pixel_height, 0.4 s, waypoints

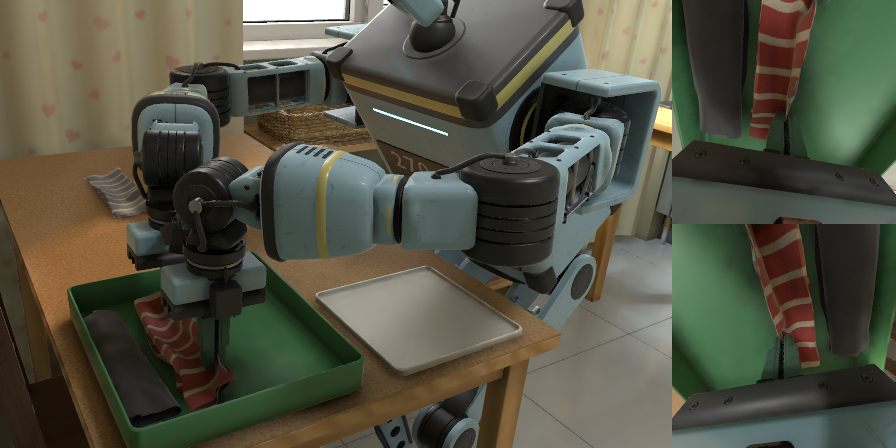R -195 473 787, -3 100 -3, -86 -4 -51, 3. L -125 474 676, -3 100 -2, 85 4 52, 4. Base. Camera 506, 2 40 92, 100 -5 0

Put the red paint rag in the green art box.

R177308028500500500501 L215357028500500500501 B500500500
